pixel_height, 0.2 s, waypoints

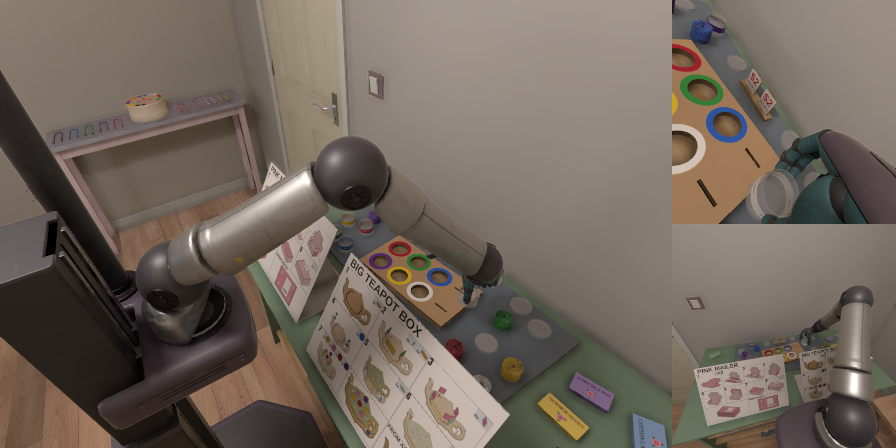R 287 702 585, 0 100 0, 52 0 86, 42, tips 15 18 124, 24 75 125, 6 75 125, -10 41 57, -22 41 51. Base. Camera 816, -4 62 78, 100 7 0

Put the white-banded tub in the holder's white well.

R442279113500487500485t501513498i499493499m500494499r499501499l500500500 B500500500
